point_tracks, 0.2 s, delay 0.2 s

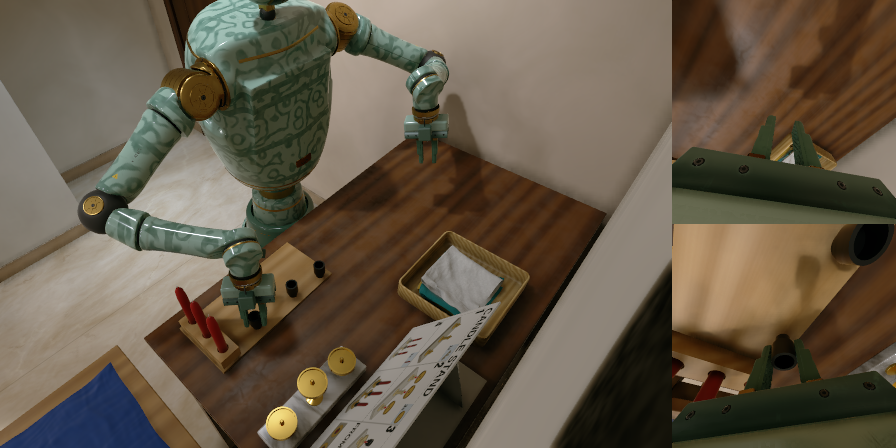R -187 223 974, 4 83 55, 100 -7 3, 29. L 255 -183 1167, 17 77 62, 95 4 -31, 24. Base. Camera 897, -2 -69 -72
0: (246.4, 280.1, 0.908)
1: (243.9, 320.0, 0.974)
2: (265.1, 318.5, 0.975)
10: (425.1, 117.1, 1.093)
11: (434.9, 157.0, 1.160)
12: (418.7, 157.1, 1.174)
base: (0.000, 0.000, 0.000)

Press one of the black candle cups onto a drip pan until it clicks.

0: (248.2, 273.0, 0.850)
1: (252.8, 315.5, 0.916)
2: (262.1, 314.6, 0.917)
10: (425.0, 117.0, 1.093)
11: (434.9, 156.9, 1.160)
12: (418.7, 157.1, 1.174)
